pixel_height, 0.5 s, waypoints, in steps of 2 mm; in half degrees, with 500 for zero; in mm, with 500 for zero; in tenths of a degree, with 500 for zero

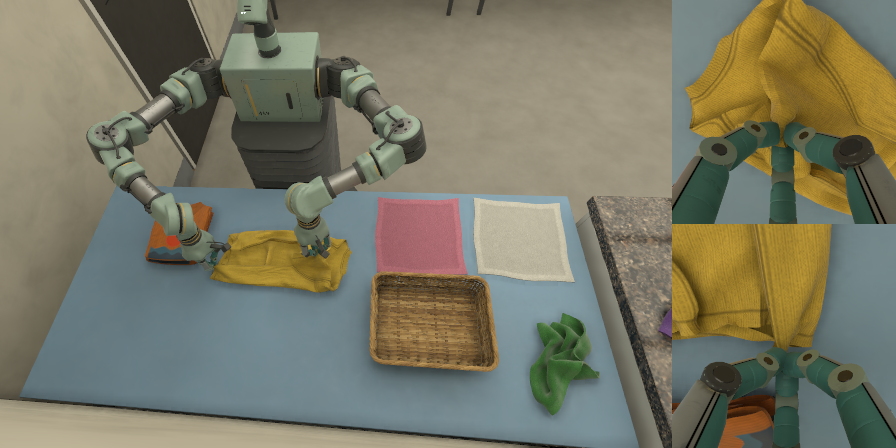R -450 980 436, 0 100 -8, -63 -6 -77, 0, tips 0 -5 148, 2 4 145, -7 7 148. L -124 945 454, 0 100 -8, -56 -7 -82, 1, tips 0 8 147, 7 -5 148, -7 -5 148. Base. Camera 1835, -6 87 49, 100 7 0

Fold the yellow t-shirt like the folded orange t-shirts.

R213259420495484503551t500534473i468479464m538475460 L316245431493500501549t500466475i461523459m539524459 B500500500
